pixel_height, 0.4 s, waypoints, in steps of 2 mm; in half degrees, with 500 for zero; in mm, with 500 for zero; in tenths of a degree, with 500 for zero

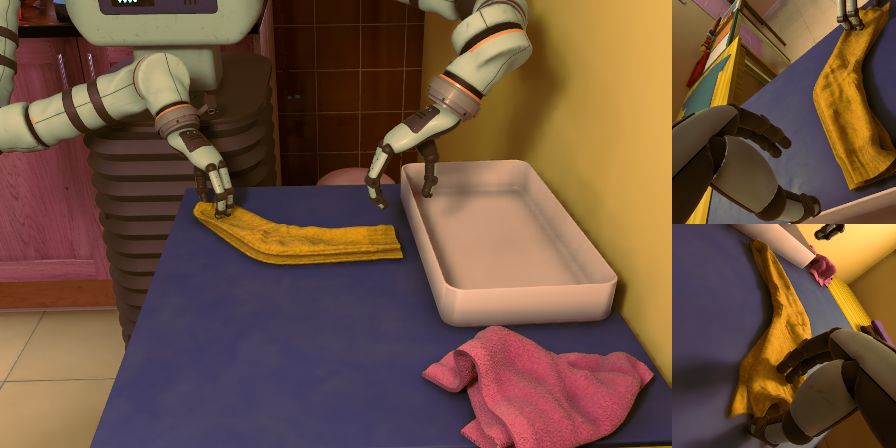R -184 456 906, 6 99 -9, 60 -11 -79, 46, tips 13 10 104, 18 69 105, 4 68 105. L 80 370 760, 0 100 0, 93 0 36, 50, tips 12 -8 105, 18 -71 105, 3 -71 105. Base. Camera 1271, 0 48 88, 100 1 0

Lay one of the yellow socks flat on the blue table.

R213205406500500500481t500505500i500495500m500495500 L403193451500500500501t500501499i500499500m500500500 B500500500
